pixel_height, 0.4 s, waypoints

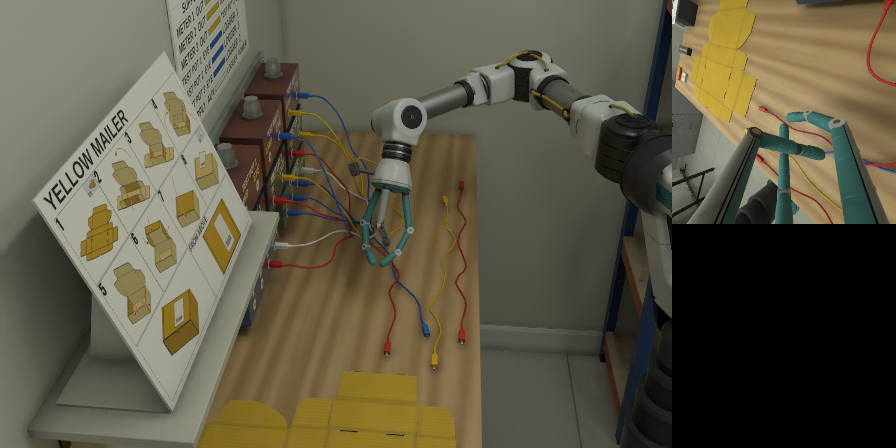R 52 926 1329, -21 79 -58, 27 61 74, 37, tips 0 53 154, 9 5 199, -9 5 199. Base. Camera 1038, -2 53 85, 100 3 0

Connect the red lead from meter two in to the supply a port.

R391299061500473500499t500500500i500500500m500500500 B500500500
